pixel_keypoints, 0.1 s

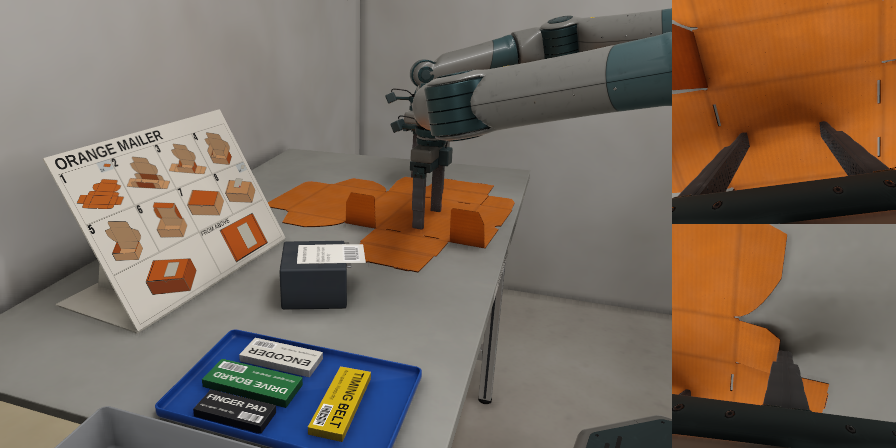R 214 -132 1627, -4 96 28, 46 -23 86, 0. L 208 -21 1392, 1 93 37, 46 -33 82, 109. Base. Camera 1292, -1 -93 -37

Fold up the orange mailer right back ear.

R584348503576416487579416492 L592415503600477505580505501 B500500500
